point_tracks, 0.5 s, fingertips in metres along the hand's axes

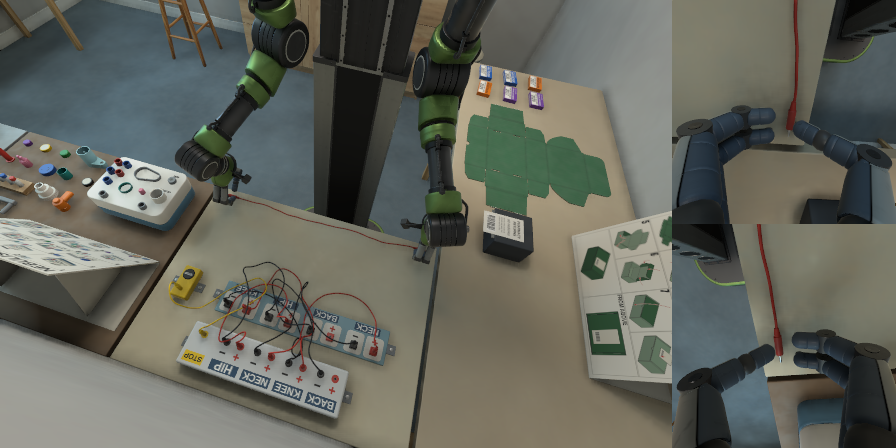R -319 -89 956, -6 52 85, -28 81 -52, 17, tips 0 -17 129, 12 16 130, -12 16 130. L 244 73 896, -6 52 85, 29 -80 52, 17, tips 0 18 129, 12 -17 130, -12 -16 130. Base. Camera 810, 6 -52 -85
0: (222.0, 168.1, 0.854)
1: (234.4, 189.8, 0.965)
2: (229.0, 198.8, 0.946)
3 thumb: (0.000, -0.017, 0.129)
4 index: (0.012, 0.016, 0.130)
5 middle: (-0.012, 0.016, 0.130)
10: (432.9, 227.1, 0.794)
11: (420.2, 243.0, 0.906)
12: (418.3, 253.8, 0.886)
13 thumb: (0.000, 0.018, 0.129)
14 index: (0.012, -0.017, 0.130)
15 middle: (-0.012, -0.016, 0.130)
base: (0.000, 0.000, 0.000)

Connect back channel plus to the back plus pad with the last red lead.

0: (224.9, 174.2, 0.880)
1: (236.6, 194.6, 0.991)
2: (231.5, 203.5, 0.972)
3 thumb: (0.000, -0.018, 0.130)
4 index: (0.012, 0.016, 0.131)
5 middle: (-0.012, 0.017, 0.131)
10: (428.8, 230.8, 0.822)
11: (417.3, 245.9, 0.933)
12: (415.1, 256.4, 0.914)
14 index: (0.012, -0.017, 0.131)
15 middle: (-0.012, -0.017, 0.131)
